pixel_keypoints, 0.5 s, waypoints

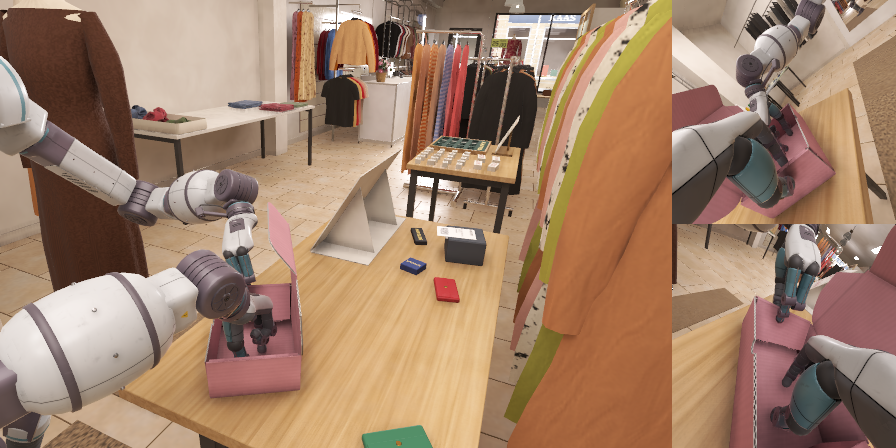R -160 255 824, 5 93 36, 36 -35 87, 21, tips 22 29 153, 22 87 155, 8 54 93. L -201 147 948, 21 97 16, -16 -13 98, 7, tips 22 -39 152, 24 -78 155, 9 -54 89. Base. Camera 581, 4 -92 -38

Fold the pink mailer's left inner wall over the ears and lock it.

R411623505413709508422692502t499501499i500498499m500500500 L399520501412594498411598505t500499500i501507498m500500501 B500500500
